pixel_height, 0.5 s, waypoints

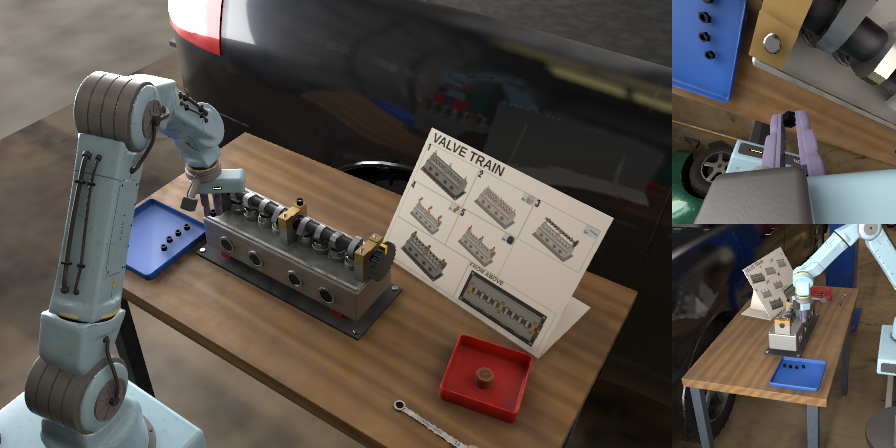R -260 865 1083, 0 100 0, 100 0 5, 12. Base. Camera 1030, 0 64 77, 100 0 0

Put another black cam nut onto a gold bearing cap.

R269192230499437500488 B500500500
